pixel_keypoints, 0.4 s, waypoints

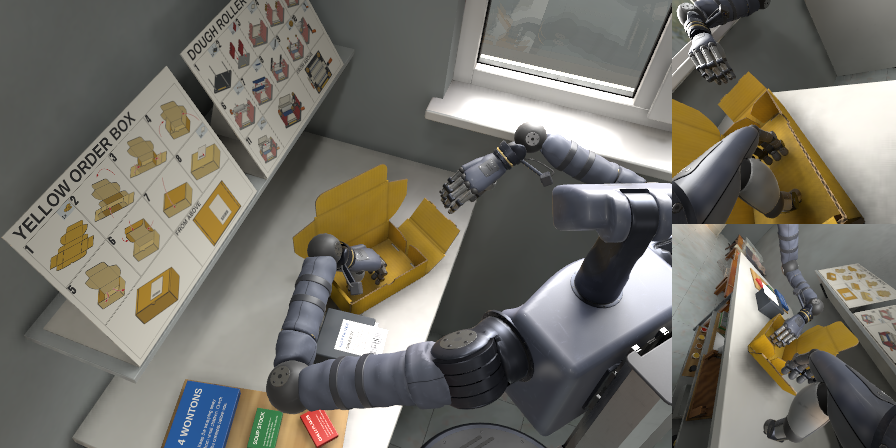R 311 -53 1587, -36 54 77, -76 31 -57, 69, tips 15 6 125, 21 90 125, 4 90 125, -12 90 122, -28 92 108. L 70 145 1548, -2 61 79, -86 39 -32, 50, tips 15 -14 124, 21 -79 125, 4 -79 125, -13 -80 122, -28 -82 109. Base. Camera 1286, 0 -65 -76

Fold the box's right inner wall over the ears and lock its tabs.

R651426501640458503614477504t500498500i500498500m500499500r500500500l500500500 L528557513513609511539589512t503500501i499500501m500500500l500500500
